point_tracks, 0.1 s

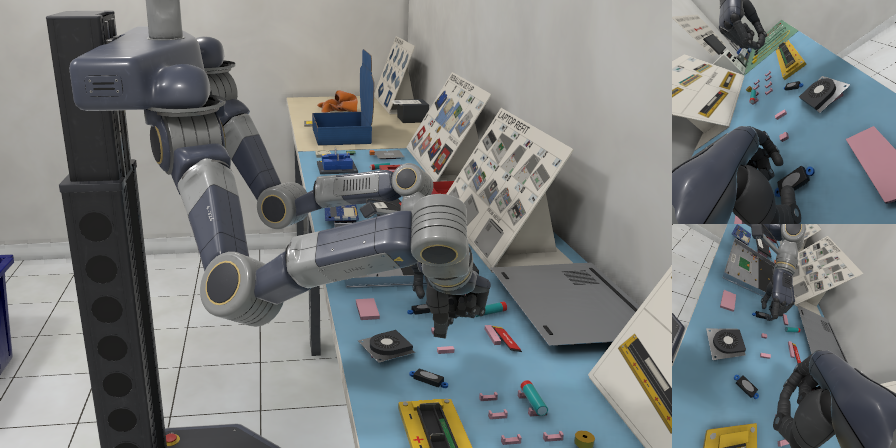R 159 160 994, 1 93 36, 41 -34 85, 0, tips 18 40 106, 19 50 107, 7 45 63, -10 43 56, -22 42 51. L 170 150 1288, 2 96 28, -27 -26 93, 15, tips 17 -26 107, 17 -68 108, 6 -43 74, -10 -40 66, -22 -39 60. Base. Camera 620, 0 -93 -36
0: (448.1, 257.7, 0.951)
1: (442.2, 336.3, 0.986)
2: (446.0, 329.8, 1.003)
3: (0.018, 0.040, 0.106)
4: (0.019, 0.050, 0.107)
5: (0.007, 0.045, 0.063)
6: (-0.010, 0.043, 0.056)
7: (-0.022, 0.042, 0.051)
10: (426.3, 242.0, 1.255)
11: (421.7, 299.2, 1.304)
12: (428.9, 306.1, 1.272)
13: (0.017, -0.026, 0.107)
14: (0.017, -0.068, 0.108)
15: (0.006, -0.043, 0.074)
16: (-0.010, -0.040, 0.066)
17: (-0.022, -0.039, 0.060)
base: (0.000, 0.000, 0.000)

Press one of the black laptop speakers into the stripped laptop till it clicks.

0: (448.2, 257.7, 0.951)
1: (442.3, 336.3, 0.986)
2: (446.1, 329.8, 1.003)
3: (0.020, 0.056, 0.095)
4: (0.023, 0.036, 0.097)
10: (424.9, 248.5, 1.259)
11: (420.3, 305.3, 1.309)
12: (427.4, 312.3, 1.276)
16: (-0.010, -0.041, 0.065)
17: (-0.021, -0.039, 0.059)
